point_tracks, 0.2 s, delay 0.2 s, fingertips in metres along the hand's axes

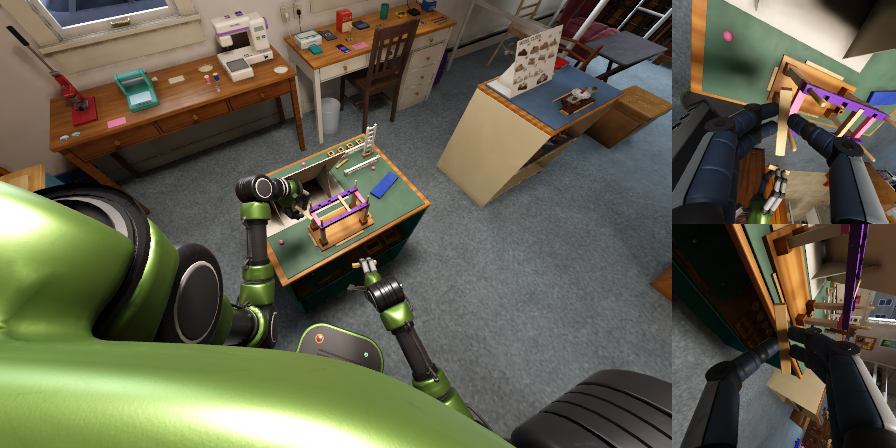R 102 147 830, -14 -42 90, -10 -89 -44, 7, tips 0 -13 145, 12 12 146, -12 11 146. L -120 -48 824, 20 41 89, 65 -73 20, 8, tips 0 12 144, 12 -13 146, -12 -13 146. Base. Camera 934, 0 -49 -87
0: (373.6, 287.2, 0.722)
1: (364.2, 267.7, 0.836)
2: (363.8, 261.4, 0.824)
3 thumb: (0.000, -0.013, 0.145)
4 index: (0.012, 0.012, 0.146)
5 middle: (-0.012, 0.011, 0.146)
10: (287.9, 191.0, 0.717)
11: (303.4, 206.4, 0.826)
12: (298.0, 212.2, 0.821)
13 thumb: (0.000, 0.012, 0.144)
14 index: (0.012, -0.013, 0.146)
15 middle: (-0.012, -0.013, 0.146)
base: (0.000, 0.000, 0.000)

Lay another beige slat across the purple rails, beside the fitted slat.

0: (373.6, 287.3, 0.722)
1: (364.1, 266.9, 0.834)
2: (363.8, 262.2, 0.825)
3 thumb: (0.000, -0.006, 0.142)
4 index: (0.012, 0.005, 0.144)
5 middle: (-0.012, 0.004, 0.144)
10: (314.4, 182.8, 0.734)
11: (325.8, 198.7, 0.844)
12: (321.3, 202.0, 0.843)
13 thumb: (0.000, 0.007, 0.142)
14 index: (0.012, -0.009, 0.144)
15 middle: (-0.012, -0.009, 0.144)
